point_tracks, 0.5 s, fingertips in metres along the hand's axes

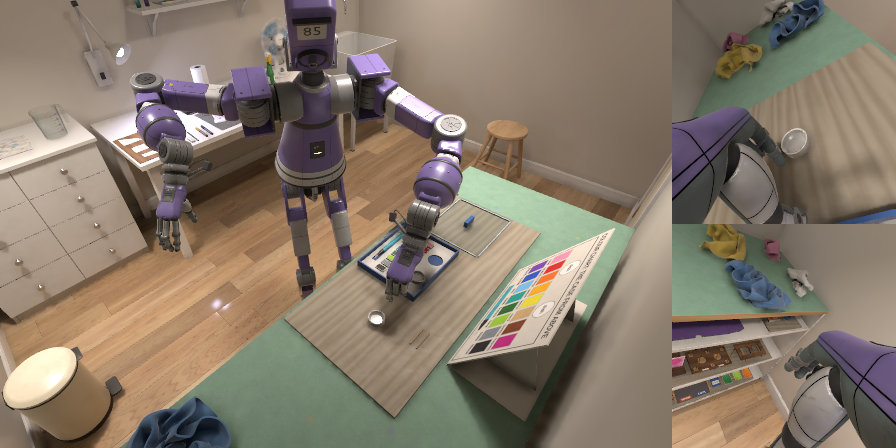R -422 25 1013, 3 76 65, -16 65 -75, 96, tips 15 -12 123, 21 106 124, 4 106 125, -13 107 122. L 164 180 994, 3 76 65, 51 -58 64, 32, tips 15 -15 124, 15 -79 125, 6 -44 74, -10 -41 66. Base. Camera 854, -3 -76 -65
0: (170.0, 197.3, 0.935)
1: (193.2, 218.5, 1.057)
2: (173.8, 246.2, 0.970)
3 thumb: (0.015, -0.012, 0.123)
4 index: (0.021, 0.106, 0.124)
5 middle: (0.004, 0.106, 0.125)
6 ring: (-0.013, 0.107, 0.122)
10: (398.3, 258.3, 0.916)
11: (398.3, 282.1, 1.011)
12: (390.7, 295.2, 0.978)
13 thumb: (0.015, -0.015, 0.124)
14 index: (0.015, -0.079, 0.125)
15 middle: (0.006, -0.044, 0.074)
16 ring: (-0.010, -0.041, 0.066)
base: (0.000, 0.000, 0.000)

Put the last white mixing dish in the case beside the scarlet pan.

0: (169.8, 197.0, 0.935)
1: (193.1, 218.3, 1.056)
2: (173.7, 246.0, 0.970)
10: (378.6, 277.9, 0.880)
11: (382.1, 301.9, 0.972)
12: (370.5, 314.2, 0.943)
16 ring: (-0.010, -0.040, 0.065)
